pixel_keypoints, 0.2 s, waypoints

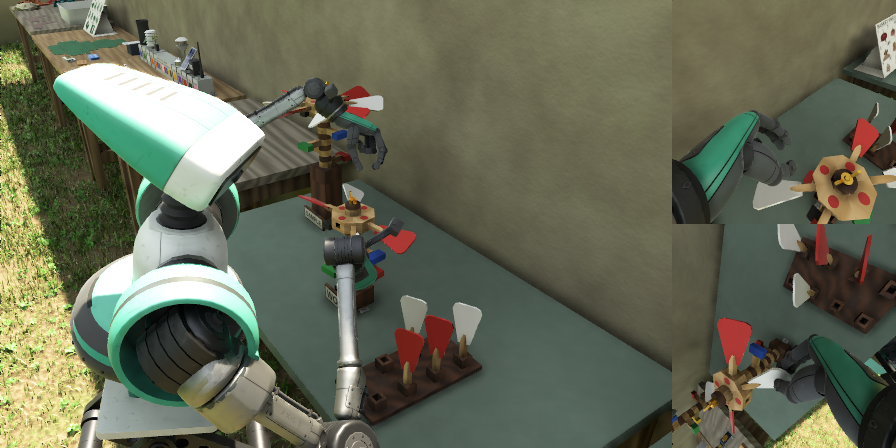R 41 65 1221, -17 -30 94, 45 82 35, 0, tips 15 37 124, 25 51 125, 6 52 125, -10 43 56, -22 42 50. L 77 -144 1395, 11 99 7, -98 12 -17, 23, tips 15 -27 124, 24 -66 125, 6 -66 125, -10 -40 66, -21 -39 60. Base. Camera 1629, -3 -88 -48

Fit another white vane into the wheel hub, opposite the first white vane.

R531575504t503513496i497494498m500495497r500500500l501499501 L525336500521412500540409500t500501500i500500500m500500500r500500500l500500500 B500500500
